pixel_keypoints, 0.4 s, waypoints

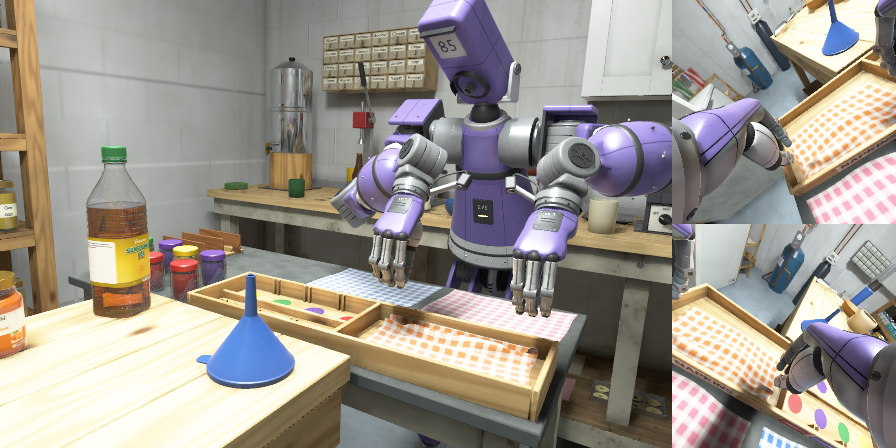R 107 90 795, -3 98 18, -52 14 -84, 8, tips 15 36 125, 21 58 125, 4 58 126, -13 59 122. L 275 114 688, -3 98 18, 57 -13 81, 8, tips 15 -35 125, 21 -58 126, 4 -58 125, -13 -59 122. Base. Camera 333, 3 -98 -18

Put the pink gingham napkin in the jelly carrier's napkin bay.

R572471517573571527562581505t500487500i500513500m500513500r500513500 L701494518697607529689621505t500513500i500487500m500487500r500487500
